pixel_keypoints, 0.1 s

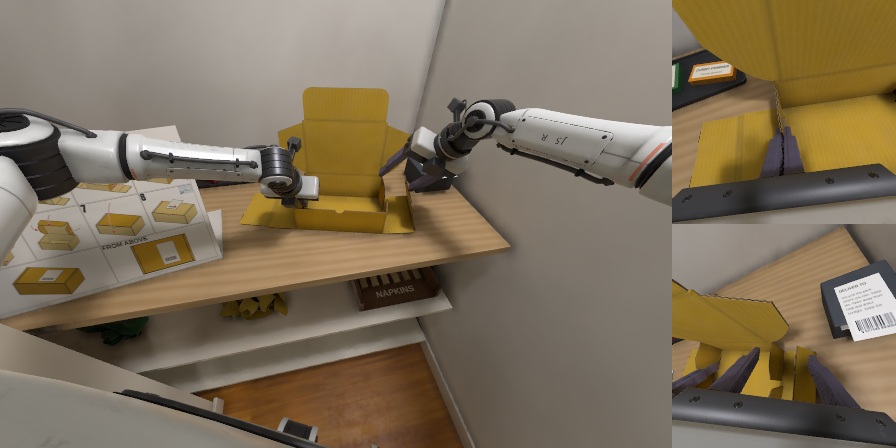R 172 -124 619, -33 20 92, 90 37 24, 88. L -98 -64 666, 5 15 99, 100 6 -6, 3. Base. Head 13 45. Camera 1296, 0 -71 -71

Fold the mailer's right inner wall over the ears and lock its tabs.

R591402506545420506575442504 L457453512468471509464470508 B500500500
